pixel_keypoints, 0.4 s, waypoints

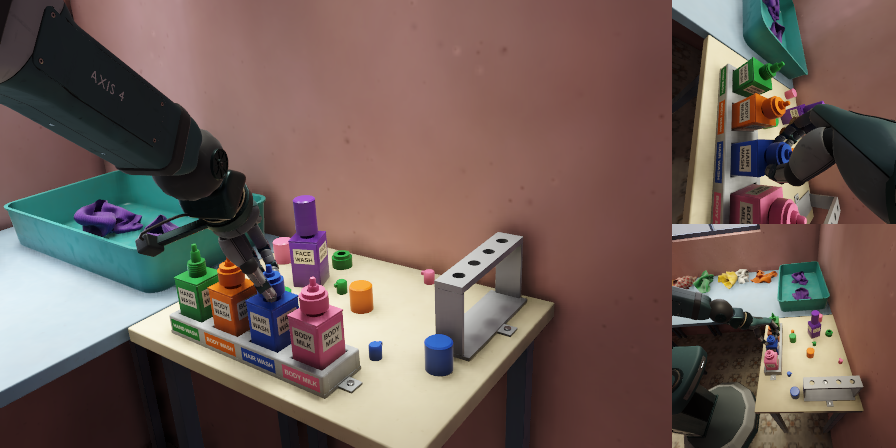R -89 77 818, 41 83 36, -10 -36 93, 32, tips 15 22 124, 24 69 126, 7 70 126. Base. Camera 1269, -7 -93 -35

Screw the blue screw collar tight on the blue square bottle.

R433460487424593513442577486t502512498i499494499m500495499 B500500500
